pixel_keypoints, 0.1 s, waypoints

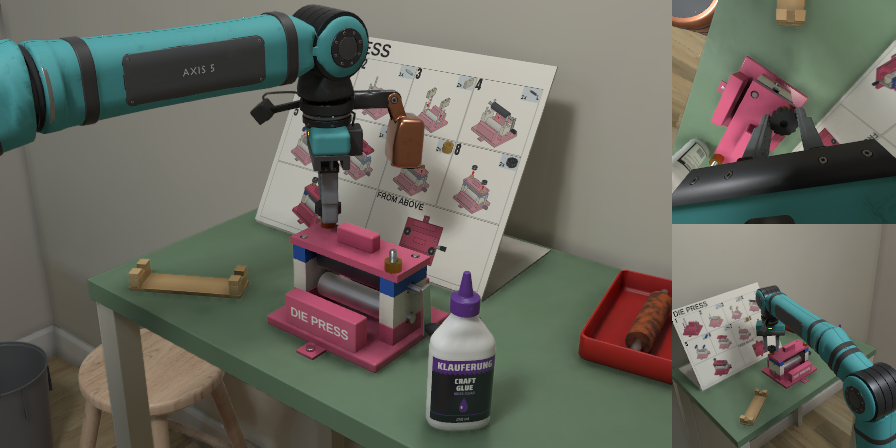R -10 -22 1120, 1 91 41, -11 -40 91, 34. Camera 578, -1 -91 -41

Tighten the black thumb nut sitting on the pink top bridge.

R490346500479481509502467491
